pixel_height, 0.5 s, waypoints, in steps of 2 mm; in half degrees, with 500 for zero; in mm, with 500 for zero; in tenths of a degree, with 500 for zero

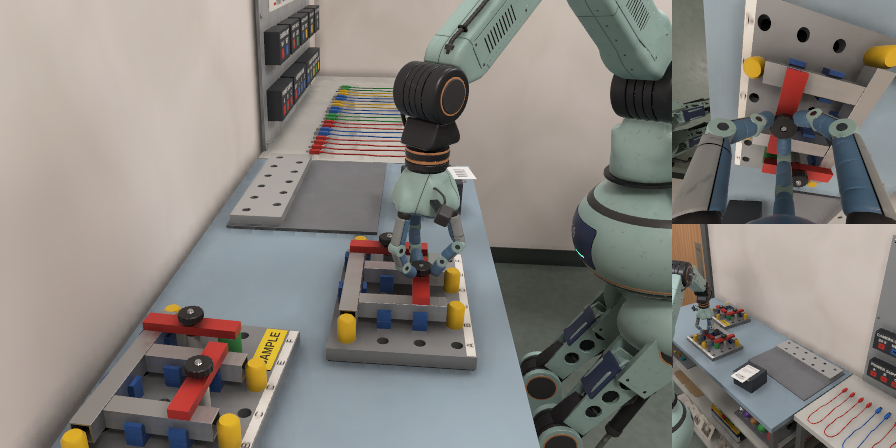R 123 429 810, 0 100 0, -93 1 38, 26, tips 0 -21 146, 18 10 146, -18 10 146. Base. Camera 1370, 0 41 91, 100 0 0

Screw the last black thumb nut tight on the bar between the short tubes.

R420263471501619499485t500511495i486493493m513492493 B500500500
